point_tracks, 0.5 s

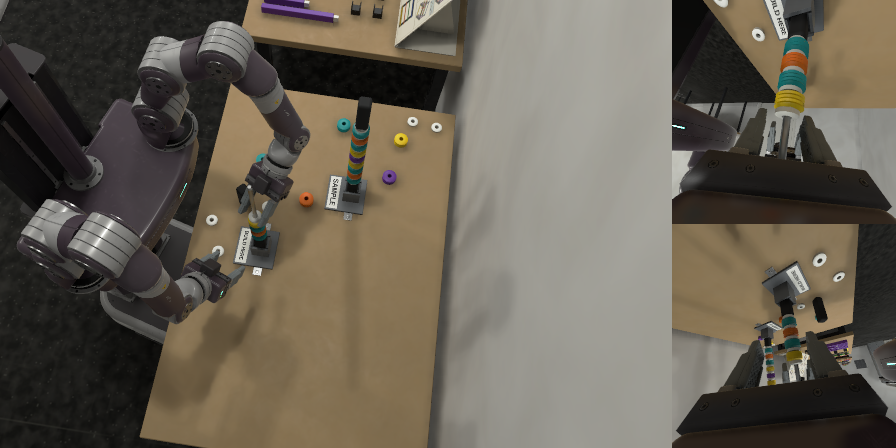R -254 96 1404, 33 -29 90, -86 -48 16, 60. L -196 -22 1433, -44 79 42, 82 55 -18, 48. Base. Camera 1568, 4 -38 -93
0: (198.8, 283.7, 1.296)
1: (240.4, 272.7, 1.398)
2: (211.9, 255.7, 1.410)
10: (272.6, 171.8, 1.383)
11: (263.9, 221.5, 1.427)
12: (241.3, 205.9, 1.439)
base: (0.000, 0.000, 0.000)

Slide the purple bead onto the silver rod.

0: (198.9, 283.9, 1.296)
1: (240.5, 272.8, 1.398)
2: (212.0, 255.8, 1.410)
10: (275.5, 167.3, 1.387)
11: (268.9, 218.4, 1.429)
12: (242.1, 200.1, 1.444)
